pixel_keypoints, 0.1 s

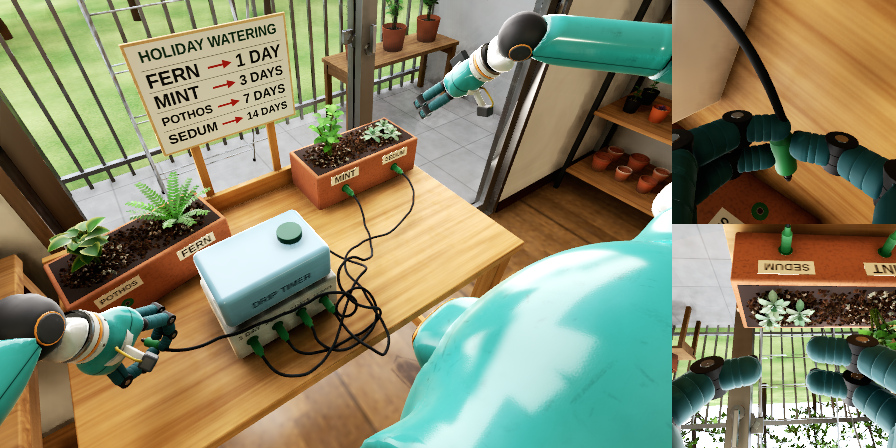R 203 -254 803, -40 19 89, -77 45 -45, 26, tips 0 -22 130, 12 21 131, -12 21 131. L -279 194 589, 17 37 91, -42 86 -28, 2, tips 0 12 129, 12 -4 130, -12 -12 133. Base. Camera 616, -2 -72 -70

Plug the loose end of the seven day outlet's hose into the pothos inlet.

R632278500598320498586327502t500500500i500500500m500500500 L270671500322689501328673499t500488493i500507495m500515492 B500500500
